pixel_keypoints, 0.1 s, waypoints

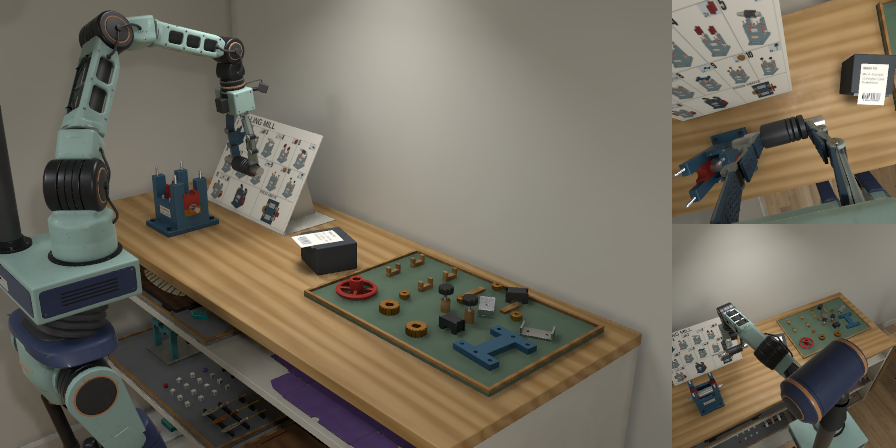R -248 -187 2112, 10 90 42, 64 27 -72, 74. Base. Camera 830, -1 -93 -36

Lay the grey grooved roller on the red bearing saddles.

R387324503388383503405393507 B500500500
